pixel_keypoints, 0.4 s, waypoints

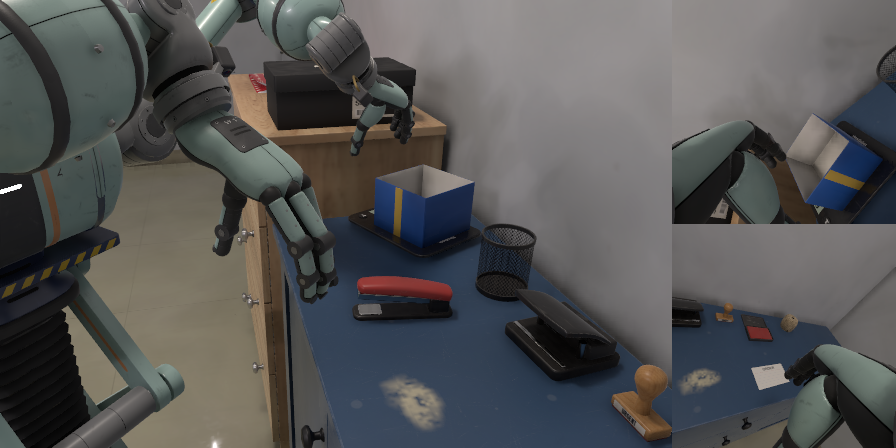R -59 32 498, 0 91 42, 85 22 -48, 96, tips 15 -12 123, 21 106 124, 4 106 125, -13 107 122. L 74 -140 936, -11 68 73, -86 30 -41, 81, tips 15 1 125, 21 -95 126, 4 -95 126, -12 -95 122. Camera 469, 0 -91 -42

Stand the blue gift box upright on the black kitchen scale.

R428359500 L553284498511387495568363502t500511498i500490499m500488499r500489499
